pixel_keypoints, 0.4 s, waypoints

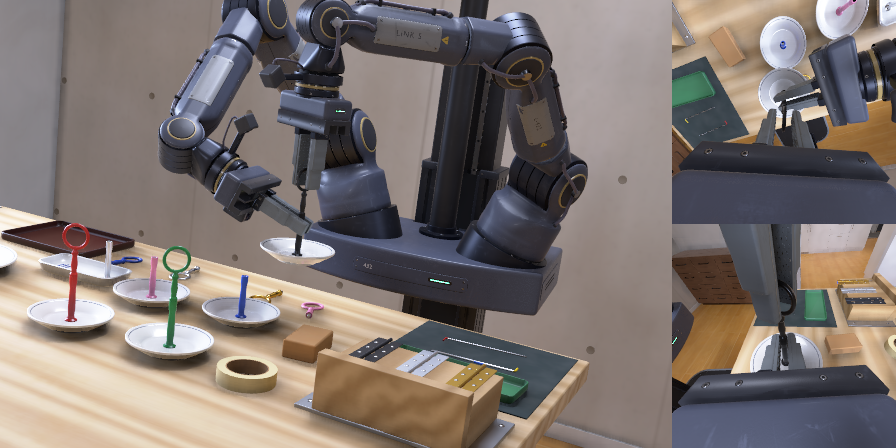R -51 1 1346, 82 54 -20, -33 15 -93, 9. L -43 -65 1332, -12 97 21, -63 -24 74, 21. Camera 1223, 12 -97 -21

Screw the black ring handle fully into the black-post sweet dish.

R399435500467498497462501503 L484266493464387496484396491
